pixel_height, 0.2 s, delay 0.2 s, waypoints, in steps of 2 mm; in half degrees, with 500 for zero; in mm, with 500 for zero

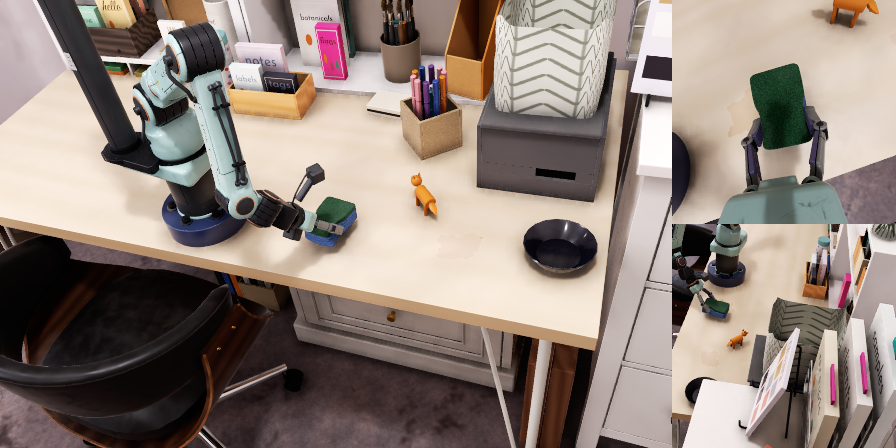R -143 787 817, 33 77 55, 85 0 -52, 50. Camera 1584, -10 69 72, 99 15 0

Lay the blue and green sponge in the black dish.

R345232398500516500499
